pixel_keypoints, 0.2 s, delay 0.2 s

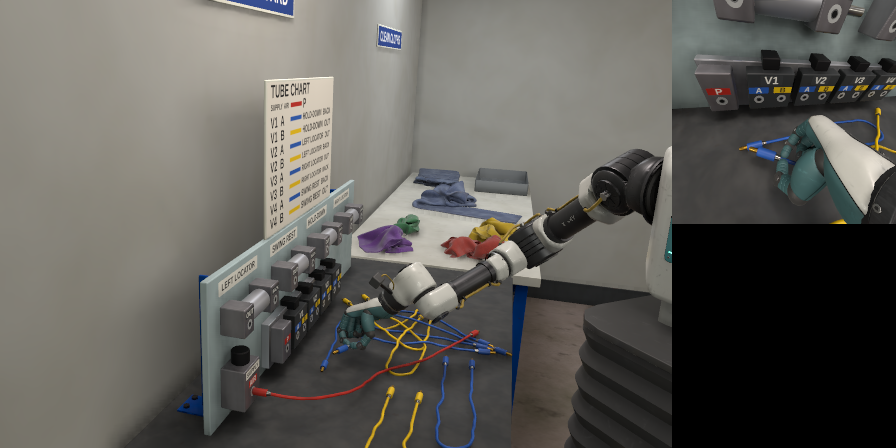R 28 287 1361, -34 94 -7, -67 -18 72, 0, tips 18 34 107, 19 50 108, 7 45 63, -10 41 57, -22 41 51. Base. Camera 1510, 3 -96 -26

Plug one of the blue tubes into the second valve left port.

R531600516513672518510668521t501512493i502489492m500500500r499502499l500500500 B500500500
